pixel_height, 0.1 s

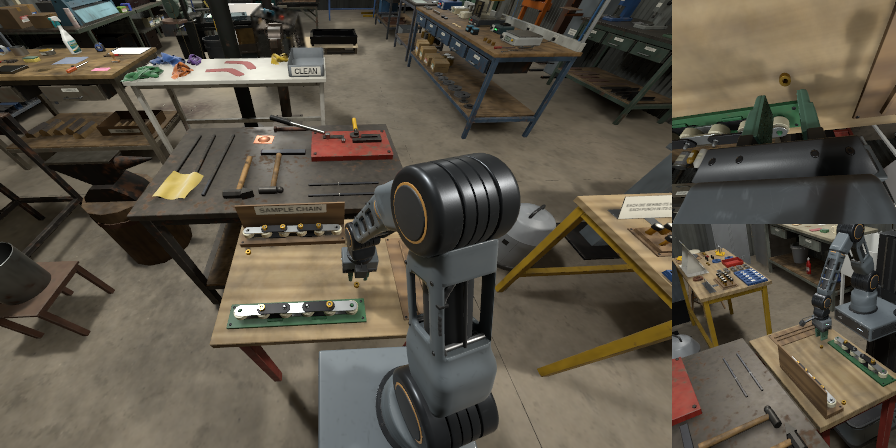R 64 648 375, 0 100 0, 100 0 6, 32. Base. Camera 724, 0 75 66, 100 0 0

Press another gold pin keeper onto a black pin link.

R356277051500500500500 B500500500
